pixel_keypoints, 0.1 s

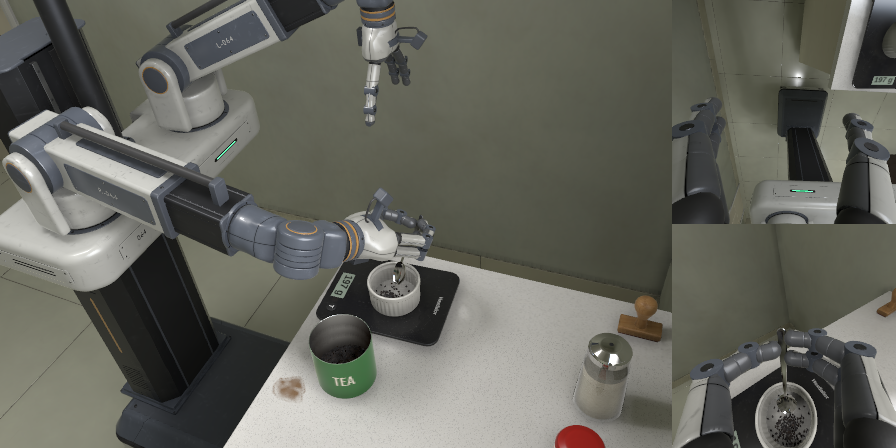R 135 4 998, 76 -13 64, 59 54 -60, 2, tips 0 -12 130, 12 9 131, -12 7 131. L 94 -238 1161, 14 75 64, -44 63 -64, 126, tips 0 75 145, 12 -74 147, -12 -74 147. Camera 827, -13 -75 -65

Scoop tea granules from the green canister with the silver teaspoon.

R527511492577491492585500495t500505497i500497499m500498499 L543219500
